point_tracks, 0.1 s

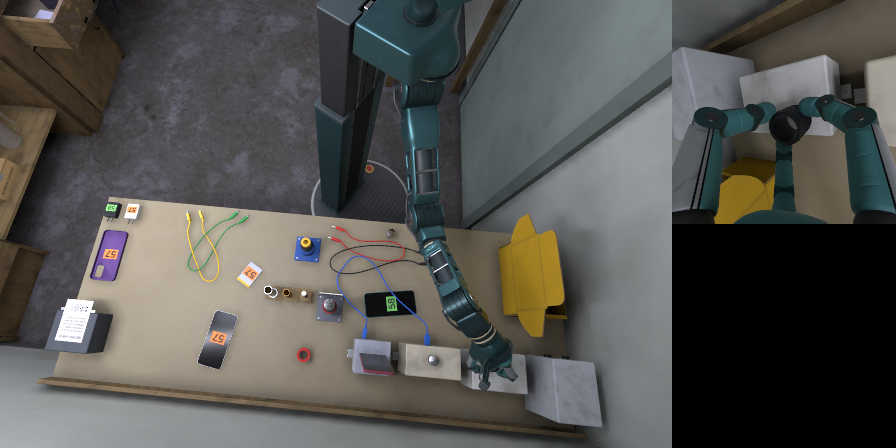R 408 370 863, 37 67 65, -53 -42 74, 29, tips 0 -18 150, 23 13 152, -21 12 152. Base. Camera 1072, 1 -30 -95
0: (489.4, 345.7, 0.785)
1: (501.0, 372.7, 0.845)
2: (484.5, 358.8, 0.881)
3: (0.000, -0.018, 0.150)
4: (0.023, 0.013, 0.152)
5: (-0.021, 0.012, 0.152)
base: (0.000, 0.000, 0.000)

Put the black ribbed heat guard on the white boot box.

0: (488.6, 345.2, 0.790)
1: (497.7, 370.1, 0.854)
2: (486.2, 360.5, 0.879)
4: (0.013, 0.007, 0.149)
5: (-0.013, 0.007, 0.149)
